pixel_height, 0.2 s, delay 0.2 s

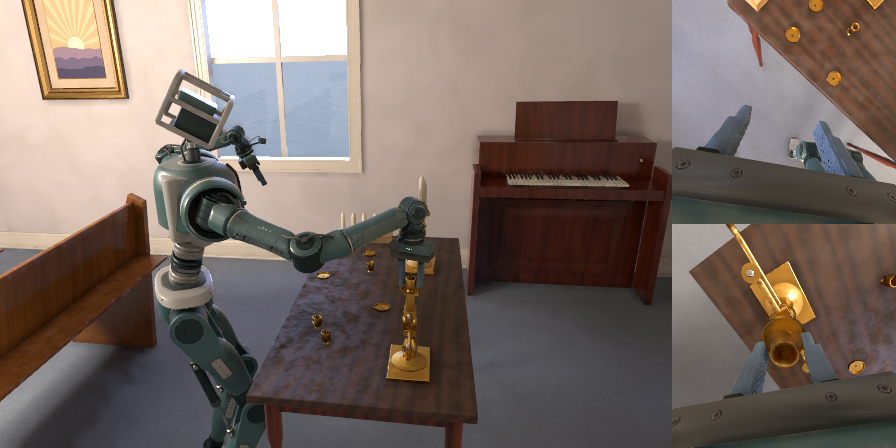R 187 656 1320, -1 100 -1, -89 0 45, 40. L -318 553 2064, 39 91 13, 33 -1 -94, 73. Base. Camera 930, -1 34 94, 100 3 0

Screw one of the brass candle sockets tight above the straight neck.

R410280274501398501500 B500500500
